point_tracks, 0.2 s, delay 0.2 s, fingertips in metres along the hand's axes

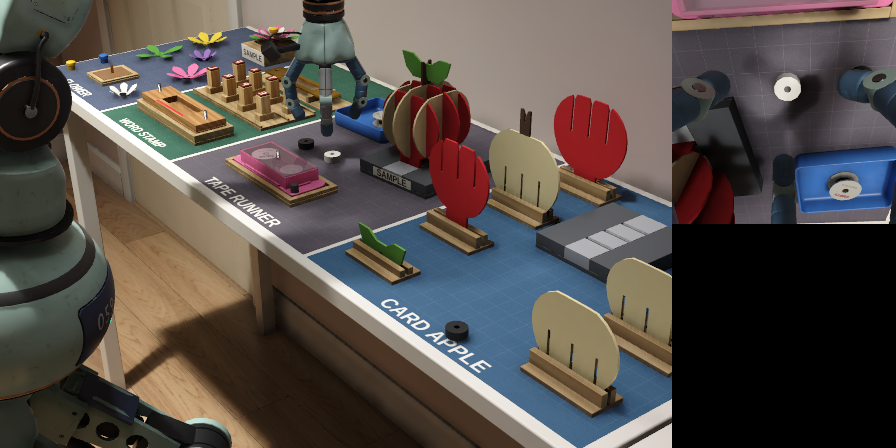R -14 -162 1512, 2 90 44, -1 -44 90, 78, tips 0 -47 146, 41 23 146, -41 23 147. Base. Camera 613, -4 -89 -45
0: (323.5, 36.8, 1.459)
1: (325.8, 126.5, 1.468)
2: (325.6, 104.0, 1.556)
3 thumb: (0.000, -0.047, 0.146)
4 index: (0.041, 0.023, 0.146)
5 middle: (-0.041, 0.023, 0.147)
base: (0.000, 0.000, 0.000)

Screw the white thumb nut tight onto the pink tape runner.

0: (325.9, 37.7, 1.467)
1: (336.9, 126.3, 1.477)
2: (320.9, 105.0, 1.563)
3 thumb: (0.000, -0.048, 0.146)
5 middle: (-0.040, 0.023, 0.147)
